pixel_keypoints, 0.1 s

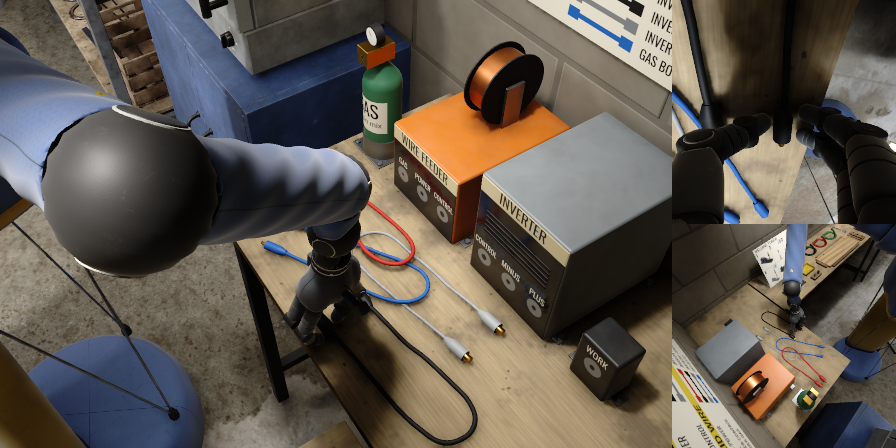R -18 168 1166, -6 61 79, -79 46 -41, 30, tips 0 -27 176, 15 26 178, -15 26 178. Base. Camera 1011, -6 -66 -75

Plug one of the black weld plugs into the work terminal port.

R491590502501633502475658501t500498500i500501500m500500501 B500500500
